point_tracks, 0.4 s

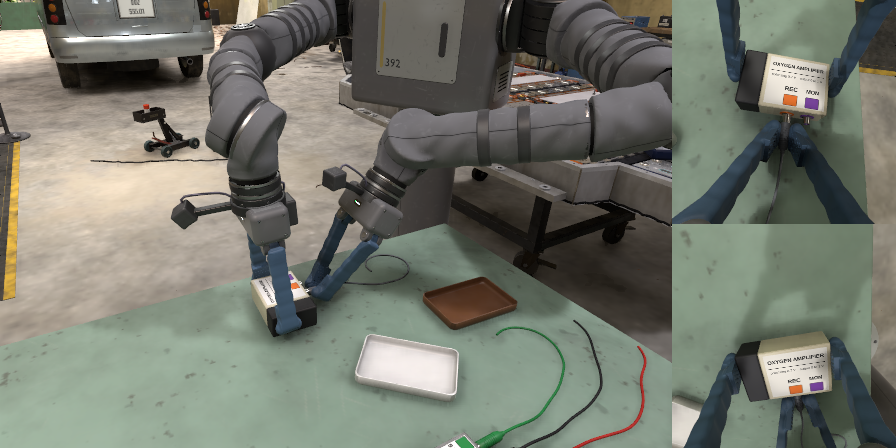R -88 106 683, 6 87 49, -43 -42 80, 100. L -24 95 722, -52 84 16, -43 -42 80, 9. Camera 438, 1 -89 -46
0: (261.2, 224.2, 0.624)
1: (287.9, 322.2, 0.635)
2: (259.9, 275.8, 0.731)
10: (361.3, 219.2, 0.703)
11: (315.0, 281.0, 0.734)
12: (322.8, 291.2, 0.711)

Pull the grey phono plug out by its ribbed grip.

0: (258.9, 225.3, 0.623)
1: (283.9, 320.3, 0.640)
2: (259.4, 278.9, 0.725)
10: (366.8, 217.7, 0.707)
11: (321.7, 280.9, 0.734)
12: (327.2, 287.8, 0.718)
